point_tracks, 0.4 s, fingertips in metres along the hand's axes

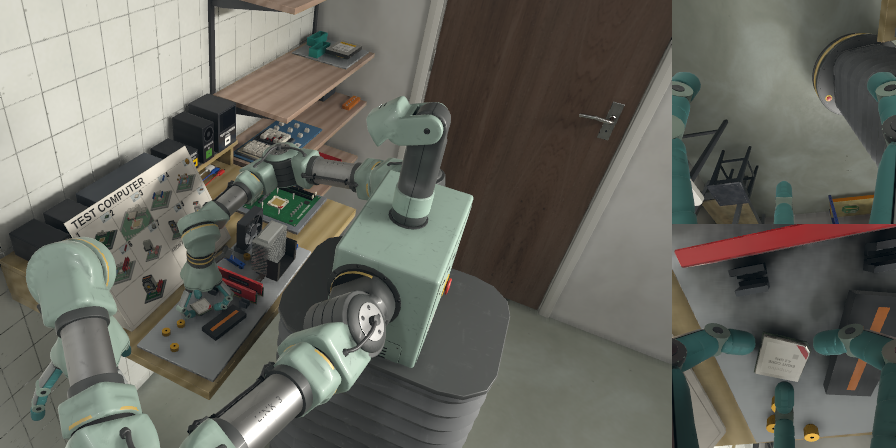R -323 200 1314, -12 79 60, 46 58 -67, 53, tips 0 -34 135, 30 18 136, -30 18 136. L -337 245 781, -11 79 60, 9 -59 80, 142, tips 0 82 147, 71 -41 147, -71 -41 147. Base. Camera 1011, 12 -79 -60
0: (200.0, 269.0, 1.242)
1: (197.3, 295.5, 1.339)
2: (206.1, 316.1, 1.290)
3 thumb: (0.000, -0.034, 0.135)
4 index: (0.030, 0.018, 0.136)
5 middle: (-0.030, 0.018, 0.136)
10: (87.6, 337.8, 0.709)
11: (123.5, 349.1, 0.845)
12: (74.2, 445.0, 0.716)
13 thumb: (0.000, 0.082, 0.147)
14 index: (0.071, -0.041, 0.147)
15 middle: (-0.071, -0.041, 0.147)
base: (0.000, 0.000, 0.000)

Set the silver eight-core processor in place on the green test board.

0: (199.9, 269.2, 1.243)
1: (197.7, 297.1, 1.336)
2: (205.3, 314.9, 1.293)
3 thumb: (0.000, -0.029, 0.133)
4 index: (0.026, 0.015, 0.133)
5 middle: (-0.026, 0.015, 0.133)
